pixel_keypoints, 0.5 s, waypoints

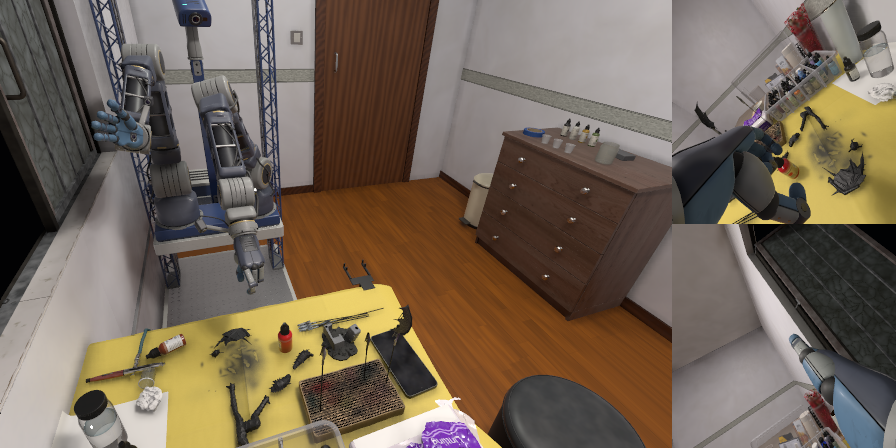R -356 -182 676, 91 14 -39, -41 9 -91, 24, tips 47 87 62, 22 118 84, 4 129 86, -15 122 81. L -202 143 792, -10 93 36, -53 -35 77, 28, tips 13 -11 90, 13 -67 91, 5 -36 62, -8 -34 55. Camera 1393, 4 -85 -52

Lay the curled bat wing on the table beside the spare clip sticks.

R273353500324359504302353496t500500500i500502497m500500500r500499500 L392590492399635523404661518t500500500i500500500m500500500r500500499
